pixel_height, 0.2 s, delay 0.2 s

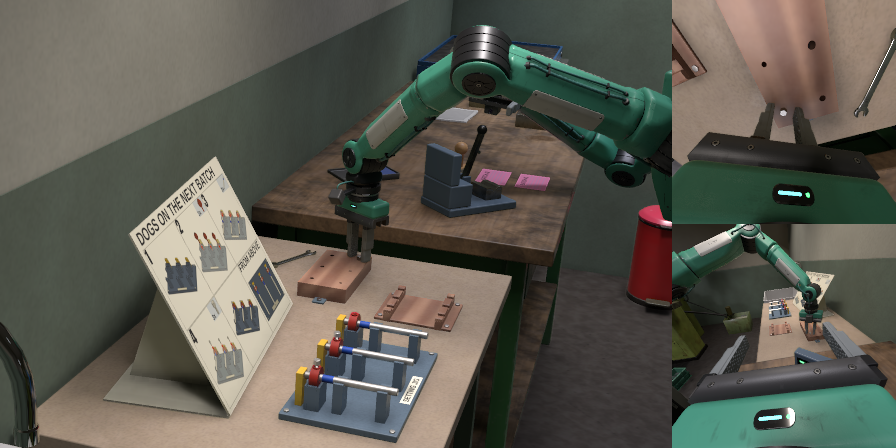R 364 516 2363, -39 7 -92, -92 -7 39, 110. L 92 769 2042, 1 100 1, -68 0 73, 28. Base. Camera 812, 2 33 94, 100 -6 0

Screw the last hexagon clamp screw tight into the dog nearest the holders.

R483104296 L358253043500500500475 B500500500
